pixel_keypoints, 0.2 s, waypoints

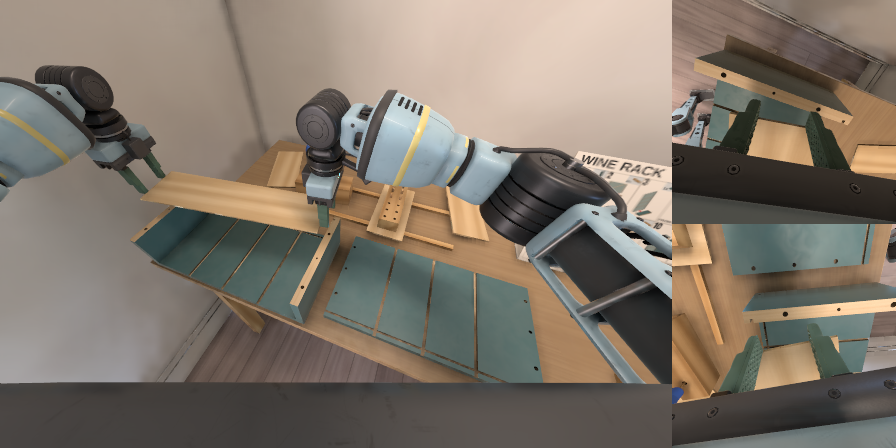R -19 -26 505, -1 65 76, -22 74 -64, 50. L -463 -107 560, 0 64 77, 22 -75 63, 50. Base. Head 0 50. Camera 562, 0 -64 -77

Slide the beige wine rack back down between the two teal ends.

R486436557490478551482513548 L296389558337439541321462554 B500500500
